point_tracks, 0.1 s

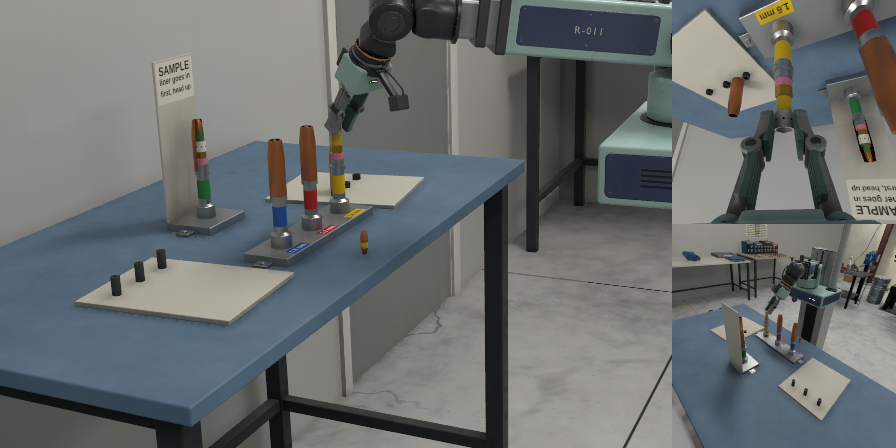R 7 -171 1829, -34 69 64, -73 23 -64, 19. Camera 1388, -5 -95 -29
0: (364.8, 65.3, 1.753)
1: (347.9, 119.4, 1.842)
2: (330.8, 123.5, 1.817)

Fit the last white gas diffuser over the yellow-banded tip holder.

0: (365.1, 73.1, 1.757)
1: (346.3, 127.1, 1.843)
2: (333.1, 130.3, 1.823)
